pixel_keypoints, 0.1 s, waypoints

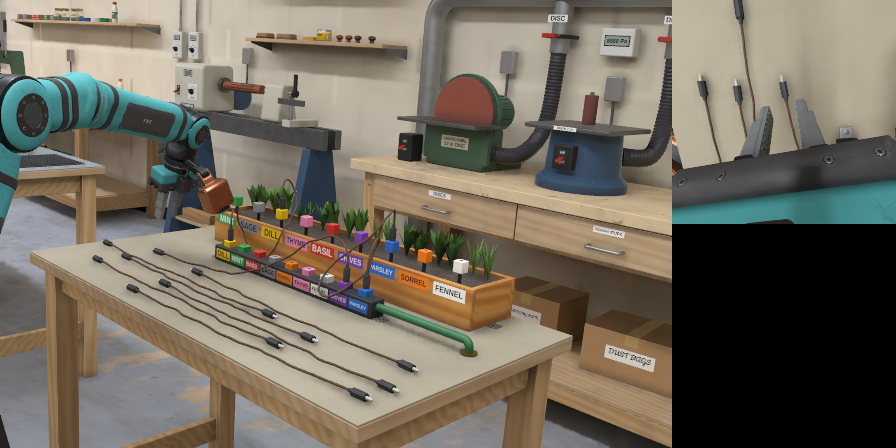R -404 -27 1819, -30 86 42, 63 -15 77, 29. Camera 505, 6 -97 -22

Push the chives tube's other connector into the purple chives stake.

R341448508320515508338510508
